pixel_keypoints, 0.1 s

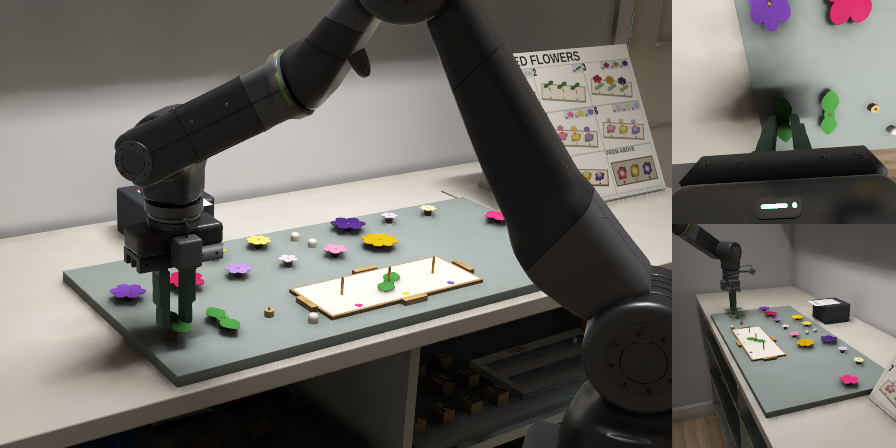R -200 112 1281, -5 94 34, 83 -15 54, 19. Base. Camera 597, 5 -94 -34

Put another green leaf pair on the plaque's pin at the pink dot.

R353474504340613506366607502 B500500500
